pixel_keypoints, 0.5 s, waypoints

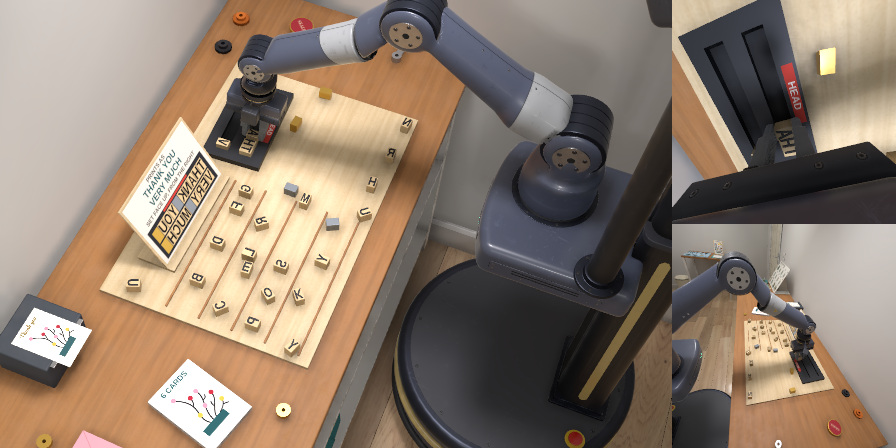R -167 -189 1996, -12 52 84, 94 33 -7, 24. Base. Camera 1617, 4 -55 -84

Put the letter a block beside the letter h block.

R415308504409362503425369502 B500500500
